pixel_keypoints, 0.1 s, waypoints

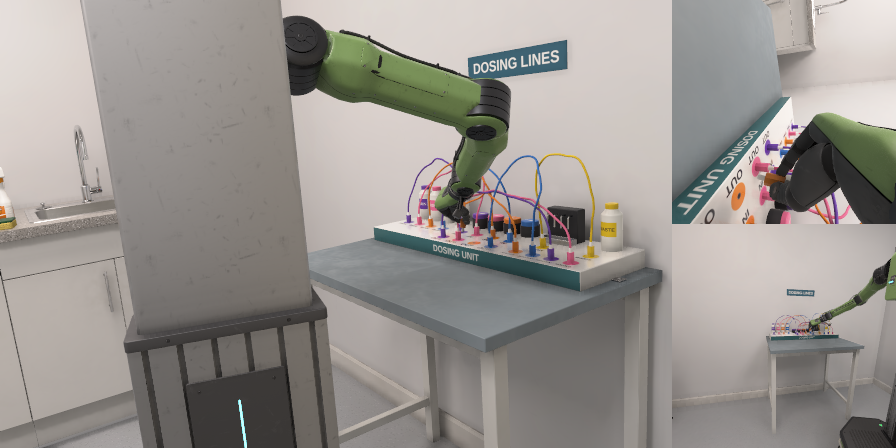R 327 -12 1462, 57 51 64, -68 -15 72, 2, tips 17 35 124, 17 58 125, 7 45 63, -10 43 56. Base. Camera 1220, -9 -98 -19

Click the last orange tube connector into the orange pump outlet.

R607471512635499513630498509t501515495i502484494m500499501r500499501 B500500500
